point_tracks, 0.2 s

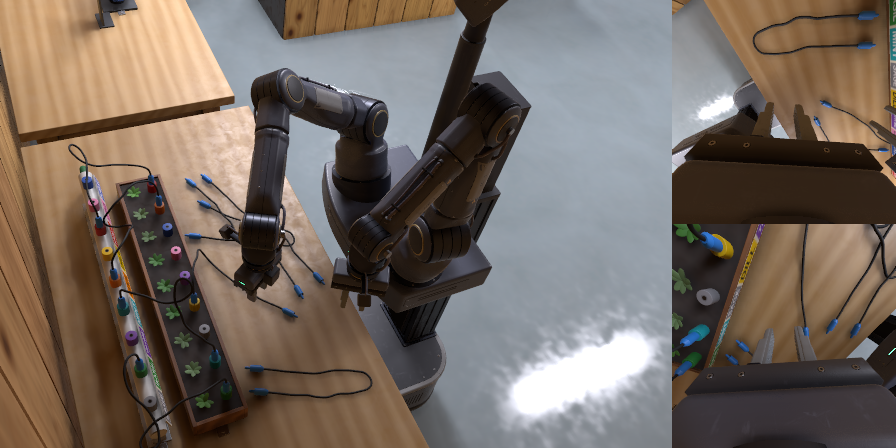R -175 146 1428, -12 59 80, 51 -65 56, 29. L 36 168 1369, -13 63 76, -98 -18 -3, 28. Base. Camera 1326, 13 -63 -76
0: (257.6, 259.6, 1.333)
1: (249.6, 296.9, 1.415)
2: (262.5, 281.3, 1.442)
10: (361.3, 269.4, 1.278)
11: (340.8, 300.0, 1.369)
12: (363.2, 304.0, 1.370)
base: (0.000, 0.000, 0.000)

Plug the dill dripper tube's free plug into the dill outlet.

0: (261.3, 254.0, 1.375)
1: (268.5, 297.9, 1.443)
2: (280.2, 282.2, 1.471)
10: (361.3, 269.2, 1.278)
11: (340.8, 300.0, 1.369)
12: (363.3, 303.9, 1.370)
